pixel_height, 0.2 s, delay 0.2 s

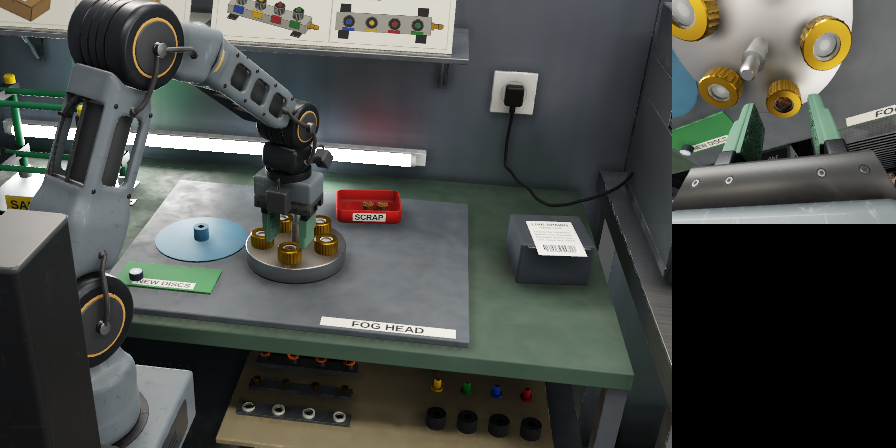R -59 607 1119, 1 100 0, 94 -1 -35, 47. Base. Camera 698, 1 47 88, 100 -3 0

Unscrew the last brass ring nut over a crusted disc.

R289234087
